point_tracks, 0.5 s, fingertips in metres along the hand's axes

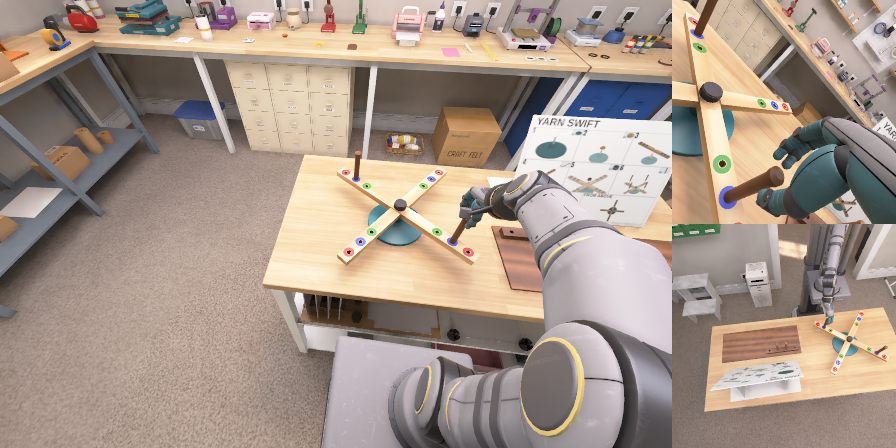R 304 -16 600, 1 58 81, 17 -80 57, 33, tips 13 17 104, 20 62 105, 5 62 105. Base. Head 8 52. Camera 643, 0 -62 -79
0: (491.2, 178.5, 0.503)
1: (468.0, 225.2, 0.585)
2: (465.2, 207.2, 0.615)
3 thumb: (0.013, 0.017, 0.104)
4 index: (0.020, 0.062, 0.105)
5 middle: (0.005, 0.062, 0.105)
base: (0.000, 0.000, 0.000)
head: (0.139, 0.908)

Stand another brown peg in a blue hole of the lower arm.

0: (548.5, 155.4, 0.481)
1: (513.8, 206.4, 0.565)
2: (513.0, 191.1, 0.591)
3 thumb: (0.013, 0.021, 0.104)
4 index: (0.020, 0.061, 0.105)
5 middle: (0.005, 0.060, 0.105)
